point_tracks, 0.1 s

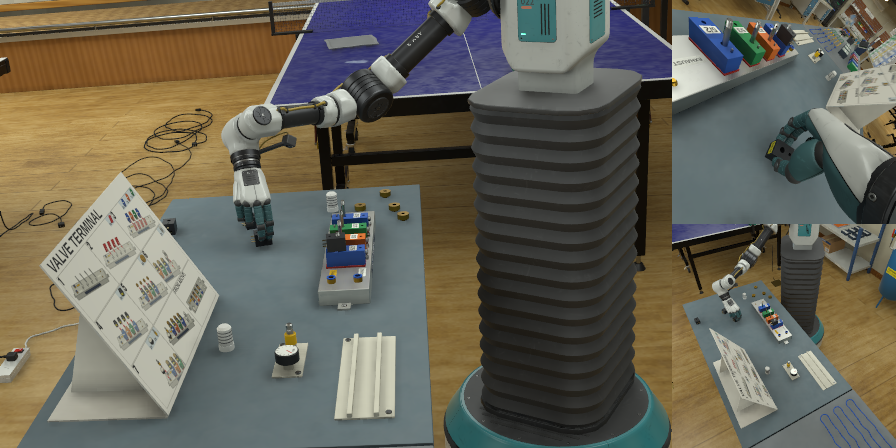R -156 17 2105, 9 93 36, 19 34 -92, 22, tips 15 29 124, 24 66 125, 6 66 125, -10 40 62, -21 40 56. Base. Camera 795, -9 -93 -36
0: (256.6, 178.1, 2.062)
1: (261.8, 227.4, 2.125)
2: (264.1, 234.1, 2.086)
3: (0.015, 0.029, 0.124)
4: (0.024, 0.066, 0.125)
5: (0.006, 0.066, 0.125)
6: (-0.010, 0.040, 0.062)
7: (-0.021, 0.040, 0.056)
base: (0.000, 0.000, 0.000)

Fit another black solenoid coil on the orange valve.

0: (255.2, 168.4, 2.055)
1: (260.8, 219.3, 2.110)
2: (262.3, 223.6, 2.085)
3: (0.019, 0.061, 0.110)
4: (0.022, 0.049, 0.119)
5: (0.005, 0.049, 0.118)
6: (-0.010, 0.040, 0.059)
7: (-0.020, 0.041, 0.054)
